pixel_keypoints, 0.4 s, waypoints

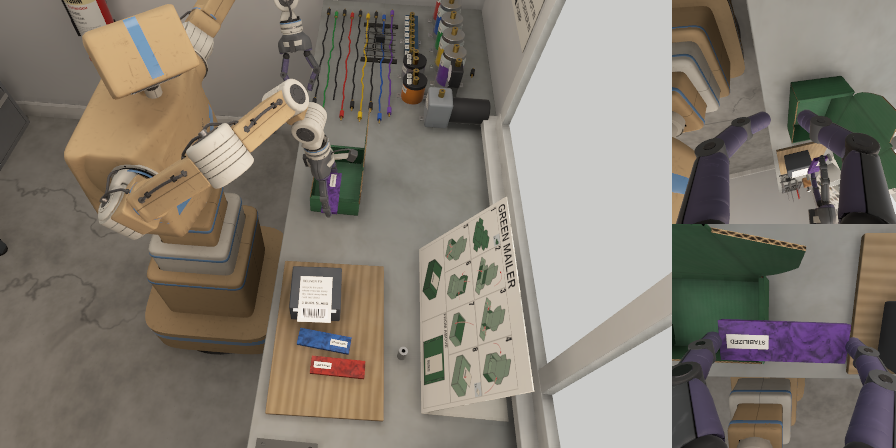R -13 -86 1187, 19 54 82, -10 84 -53, 119, tips 0 -68 147, 0 68 147. L -96 -394 1344, 15 85 51, 98 -6 -18, 25, tips 0 21 146, 0 -21 146. Base. Camera 1101, 2 -54 -84

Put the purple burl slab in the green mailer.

R484398503497416499491475505t500516503i500475504 L458227504476291503457295504t500500500i500500500 B495589497
